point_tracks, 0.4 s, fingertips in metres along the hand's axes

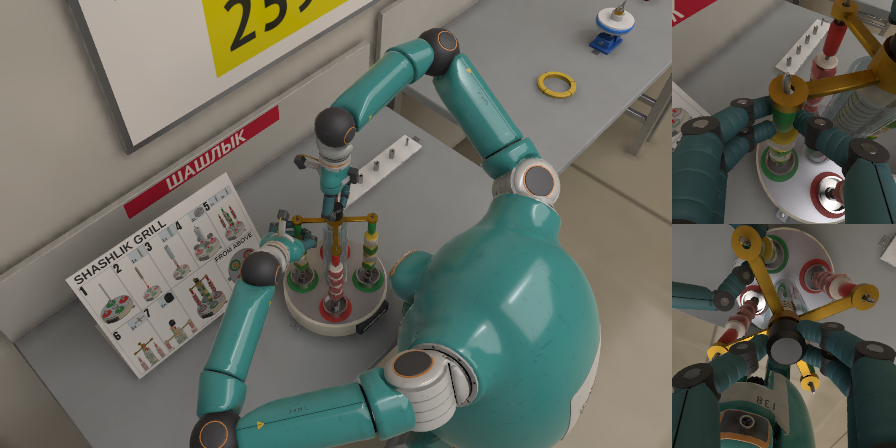R -3 -32 1263, 0 59 80, 30 -77 57, 21, tips 0 -19 145, 12 18 146, -12 20 146. L -84 16 1317, 22 -29 93, 96 21 -16, 11, tips 0 15 145, 12 -13 146, -12 -14 146. Base. Camera 1334, 0 -60 -80
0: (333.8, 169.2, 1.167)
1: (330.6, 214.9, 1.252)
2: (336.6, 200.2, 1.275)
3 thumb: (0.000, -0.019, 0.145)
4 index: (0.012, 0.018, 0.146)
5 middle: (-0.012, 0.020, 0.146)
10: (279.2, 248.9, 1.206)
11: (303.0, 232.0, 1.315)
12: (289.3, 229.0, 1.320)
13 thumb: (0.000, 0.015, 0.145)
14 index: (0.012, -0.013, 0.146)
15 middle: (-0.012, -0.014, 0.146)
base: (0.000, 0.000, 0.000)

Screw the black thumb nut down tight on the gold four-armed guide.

0: (334.5, 168.9, 1.166)
1: (328.8, 209.1, 1.260)
2: (340.1, 205.1, 1.266)
3 thumb: (0.000, -0.001, 0.137)
4 index: (0.012, 0.005, 0.142)
5 middle: (-0.012, 0.006, 0.141)
10: (279.4, 248.9, 1.206)
11: (300.6, 231.5, 1.316)
12: (291.8, 229.5, 1.319)
13 thumb: (0.000, 0.005, 0.141)
14 index: (0.012, -0.006, 0.144)
15 middle: (-0.012, -0.008, 0.144)
